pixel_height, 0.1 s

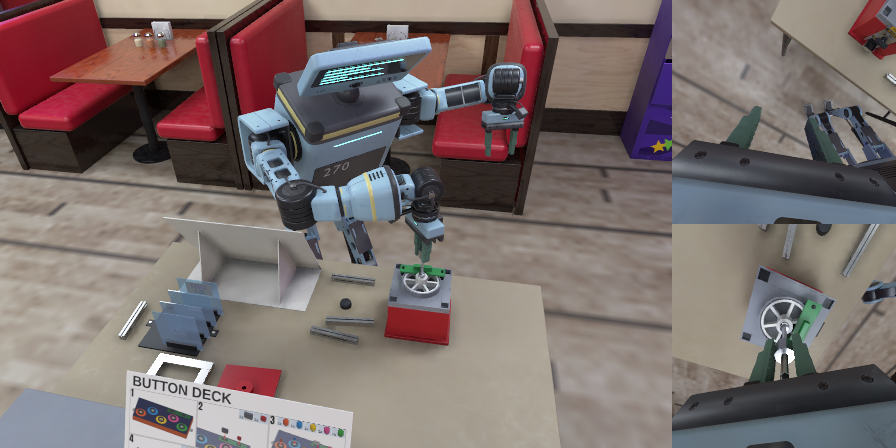R 185 833 1011, 0 100 0, -38 0 93, 23. L 463 729 1363, 1 99 -17, -100 0 -10, 62. Base. Camera 1074, -3 58 81, 100 5 0

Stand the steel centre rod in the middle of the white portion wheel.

R421253239501499499510 L499150344 B500500500
